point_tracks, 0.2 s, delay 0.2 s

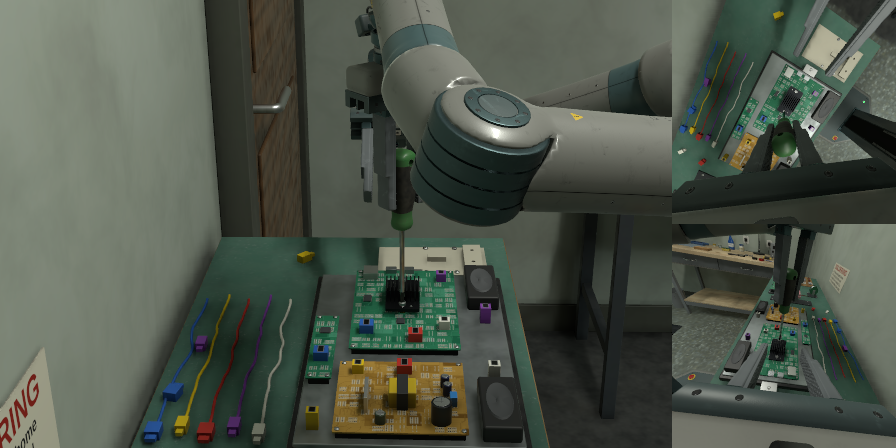R 80 -46 1355, -5 78 -63, -100 -1 7, 60. L 80 -36 1211, 3 92 38, 82 -24 52, 33. Base. Camera 629, -2 -92 -39
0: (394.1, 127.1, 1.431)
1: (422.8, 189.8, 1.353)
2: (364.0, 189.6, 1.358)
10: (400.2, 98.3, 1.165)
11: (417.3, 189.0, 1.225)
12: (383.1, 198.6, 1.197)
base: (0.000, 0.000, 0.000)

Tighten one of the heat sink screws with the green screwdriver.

0: (394.7, 126.5, 1.431)
1: (423.4, 189.3, 1.353)
2: (364.6, 189.0, 1.358)
10: (400.2, 97.1, 1.161)
11: (397.6, 186.5, 1.227)
12: (401.9, 199.1, 1.188)
